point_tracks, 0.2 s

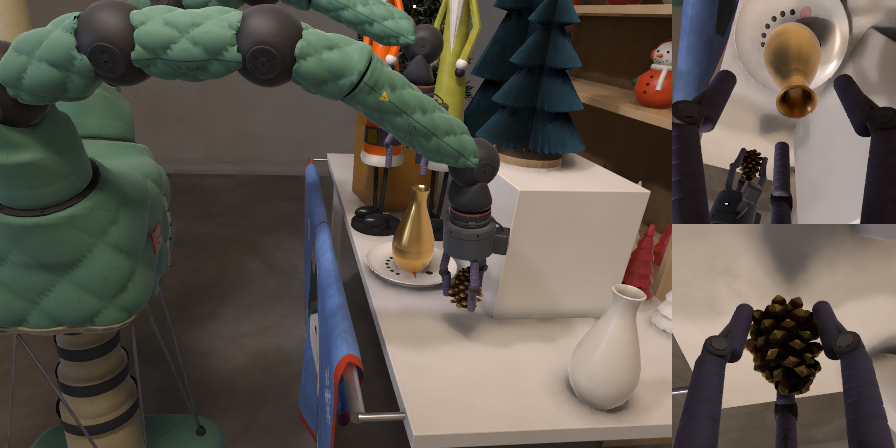R 228 122 865, 7 88 47, 82 -32 48, 51. L 159 -126 1055, -5 92 40, 51 -32 80, 79. Camera 538, 5 -92 -40
0: (468.0, 232.6, 0.809)
1: (450.1, 300.1, 0.848)
2: (477.9, 284.4, 0.882)
10: (415.5, 108.0, 1.007)
11: (417.8, 159.4, 1.095)
12: (399.8, 169.8, 1.015)

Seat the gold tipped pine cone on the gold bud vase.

0: (465.4, 190.1, 0.814)
1: (449.2, 258.1, 0.855)
2: (473.2, 246.0, 0.885)
10: (390.3, 96.2, 1.029)
11: (394.4, 147.5, 1.117)
12: (375.0, 156.8, 1.037)
